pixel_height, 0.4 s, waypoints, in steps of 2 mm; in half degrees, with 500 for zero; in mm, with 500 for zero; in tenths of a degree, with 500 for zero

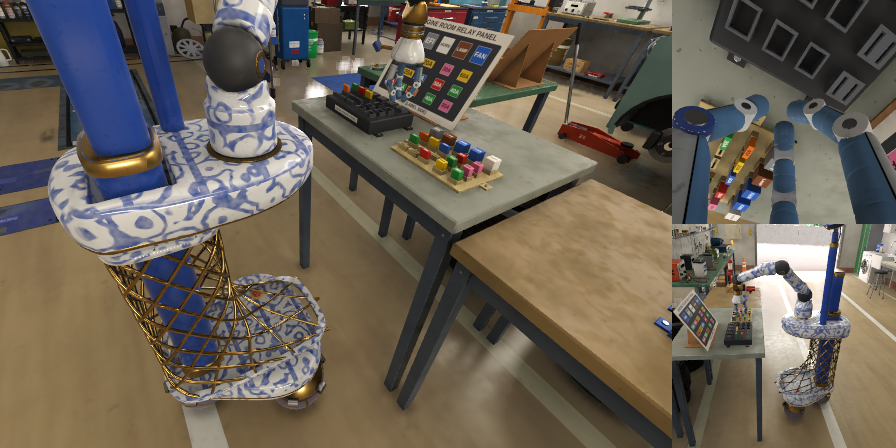R 204 295 960, -1 100 0, 85 1 53, 15, tips 0 -23 147, 10 6 147, -11 6 147. Base. Camera 1254, 4 63 77, 100 -7 0

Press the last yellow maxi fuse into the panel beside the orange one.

R437115474499501499499t500500500i499500500m500500500 B500500500
